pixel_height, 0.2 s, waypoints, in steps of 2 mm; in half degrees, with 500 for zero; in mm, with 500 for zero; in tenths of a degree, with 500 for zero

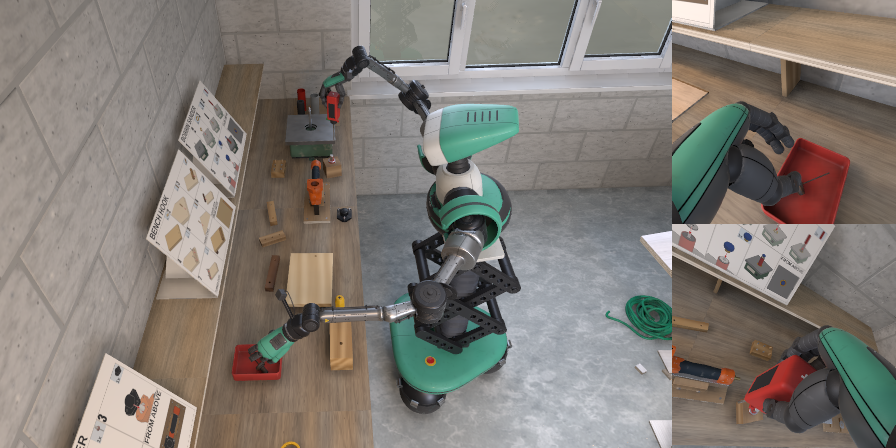R -39 1042 1777, 0 100 1, -96 -1 28, 35, tips 18 21 124, 21 72 126, 4 71 125, -13 68 121, -28 68 109. L -260 1329 881, -41 83 38, 69 0 72, 28, tips 15 -25 124, 24 -68 125, 7 -69 125, -10 -40 66, -21 -39 60. Base. Camera 2256, -2 69 73, 100 3 0

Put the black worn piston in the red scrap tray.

R332103608500500500485t501541484i499477493m500487495r501495498l500500500 L258335493500500500499t500500500i500500500m500500500r500500499l500500499 B500500500
